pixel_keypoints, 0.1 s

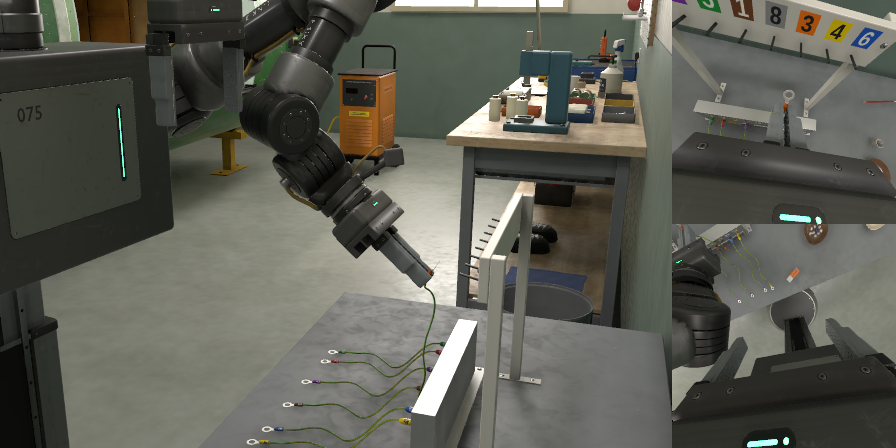R -151 -131 862, 0 96 28, -48 25 -84, 110. L 111 66 993, 70 71 -6, -36 28 -89, 4. Camera 574, 0 -96 -28

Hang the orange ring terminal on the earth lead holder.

R360161500 L528472489596566488600559484
